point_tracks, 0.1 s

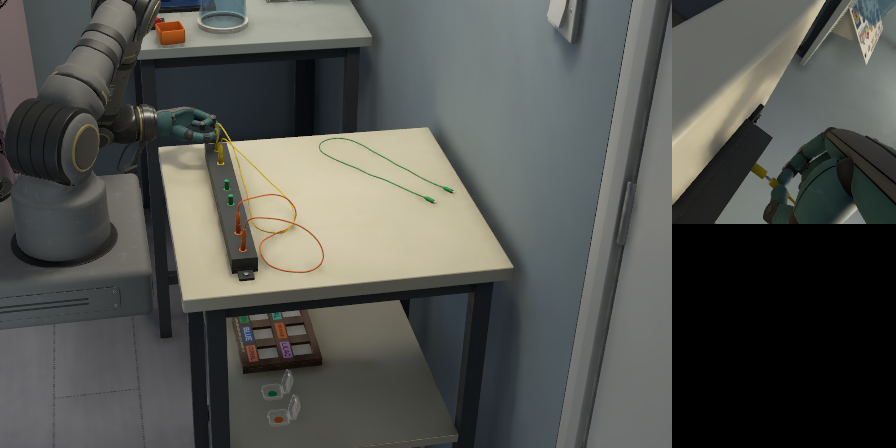R -205 -159 1972, 94 31 -16, 32 -56 76, 0, tips 15 32 90, 16 45 92, 6 37 53. Base. Camera 965, 3 -85 -52
0: (156.7, 112.9, 1.991)
1: (216.5, 135.7, 1.964)
2: (221.0, 130.0, 1.980)
3: (0.015, 0.032, 0.090)
4: (0.016, 0.045, 0.092)
5: (0.006, 0.037, 0.053)
base: (0.000, 0.000, 0.000)

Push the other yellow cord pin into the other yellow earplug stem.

0: (157.2, 114.0, 1.993)
1: (216.9, 136.9, 1.966)
2: (221.5, 131.1, 1.982)
3: (0.018, 0.053, 0.075)
4: (0.021, 0.024, 0.073)
5: (0.006, 0.037, 0.052)
